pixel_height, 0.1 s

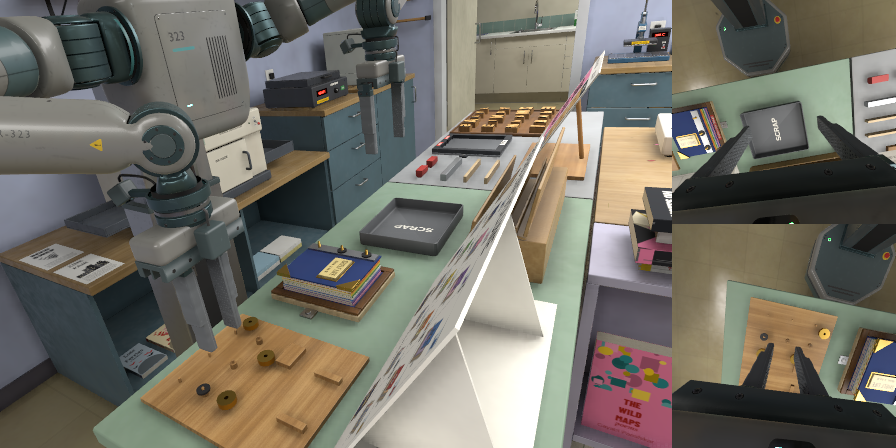R -196 348 452, 0 100 0, 47 -1 88, 38. L 83 240 920, 0 100 1, 55 -1 84, 121. Camera 431, -5 42 90, 99 11 0

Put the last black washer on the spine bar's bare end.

R195359066499500500500 L385139191
